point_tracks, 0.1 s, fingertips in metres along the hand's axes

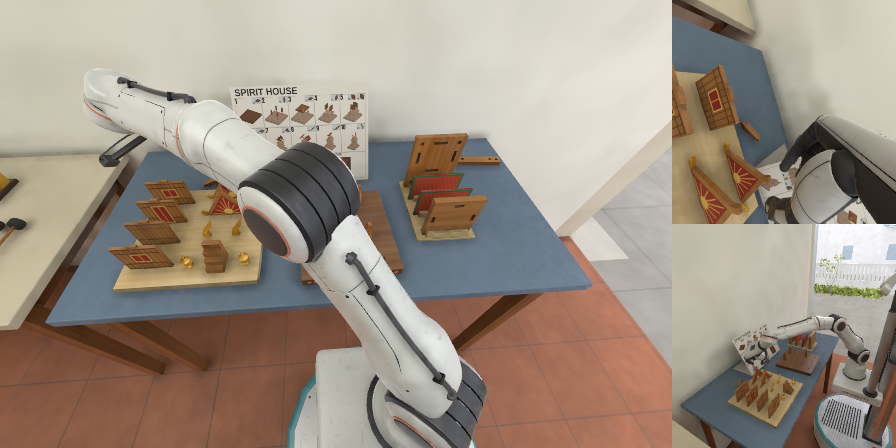R -328 -168 739, 45 43 79, -46 -65 61, 25, tips 21 34 177, 22 99 178, 9 62 106, -14 57 94, -30 55 84. Base. Head -4 51. Camera 615, 0 -63 -78
0: (175.4, 131.4, 0.644)
1: (216.9, 166.0, 0.725)
2: (213.8, 157.7, 0.753)
3 thumb: (0.021, 0.034, 0.177)
4 index: (0.022, 0.099, 0.178)
5 middle: (0.009, 0.062, 0.106)
6 ring: (-0.014, 0.057, 0.094)
7 little: (-0.030, 0.055, 0.084)
base: (0.000, 0.000, 0.000)
head: (-0.069, 0.889)

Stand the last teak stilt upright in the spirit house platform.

0: (173.0, 121.1, 0.672)
1: (210.2, 157.0, 0.758)
2: (206.3, 149.2, 0.783)
6 ring: (-0.014, 0.058, 0.093)
